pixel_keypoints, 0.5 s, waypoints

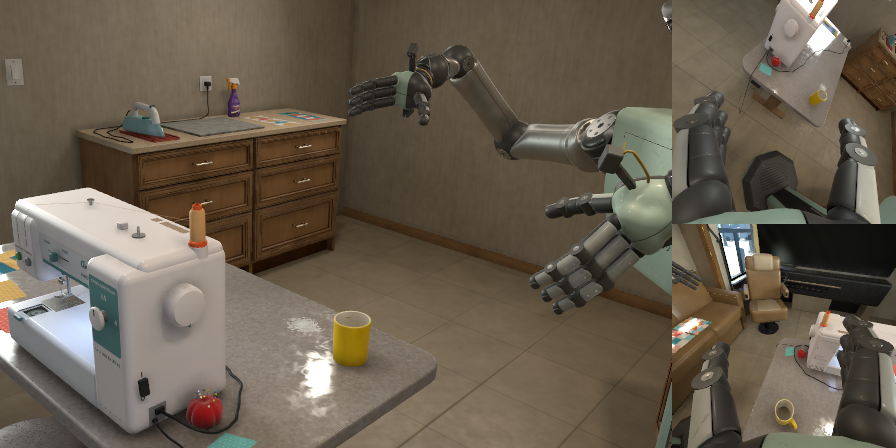R 102 -222 1261, -47 49 -73, -88 -31 36, 126, tips 0 -75 145, 23 74 147, 0 74 147, -23 74 147. L 266 29 783, -69 40 60, 27 -63 73, 126, tips 0 76 145, 23 -74 147, 0 -74 147, -23 -74 147. Camera 719, 5 -95 -32

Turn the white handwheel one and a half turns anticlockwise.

R570363522582413524515384523 L793594541704577536697707545t500498500i500501500m500501500r500501500
